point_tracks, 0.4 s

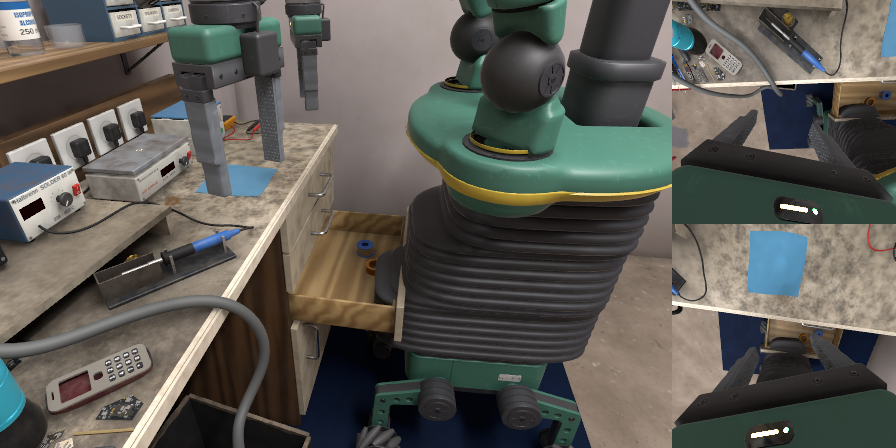R -53 -248 798, 3 85 52, -17 -51 84, 89. L -98 -65 455, 3 86 52, 45 -47 76, 89. Base. Camera 713, -2 -86 -52
0: (303.6, 28.0, 0.736)
1: (311.0, 103.1, 0.752)
2: (304.6, 89.4, 0.844)
10: (230.2, 48.7, 0.393)
11: (274.8, 148.4, 0.497)
12: (214.3, 184.3, 0.414)
base: (0.000, 0.000, 0.000)

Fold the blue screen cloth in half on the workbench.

0: (293.9, 41.9, 0.754)
1: (307.4, 113.2, 0.779)
2: (289.8, 101.6, 0.853)
10: (235.4, 65.9, 0.471)
11: (278.1, 152.7, 0.562)
12: (216.9, 174.6, 0.504)
